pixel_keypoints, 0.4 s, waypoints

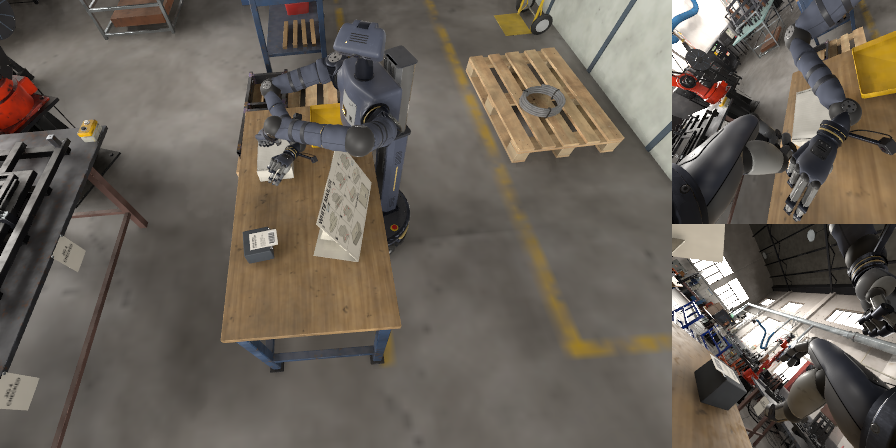R -258 -178 1431, -48 88 5, -7 2 -100, 68, tips 15 4 124, 23 88 125, 6 87 125, -10 40 66, -21 39 60. L -245 -302 1353, 6 52 85, 58 67 -46, 0, tips 34 -65 102, 20 -42 64, 5 -40 64, -10 -37 59, -22 -38 54. Base. Camera 1280, -6 -52 -85

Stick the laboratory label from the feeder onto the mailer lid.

R455418476443457473439456480t500506500i500492500m501492500r500500501l501499500 L432352500t500500500i500500500m500500500r500500500l500501501 B500500500
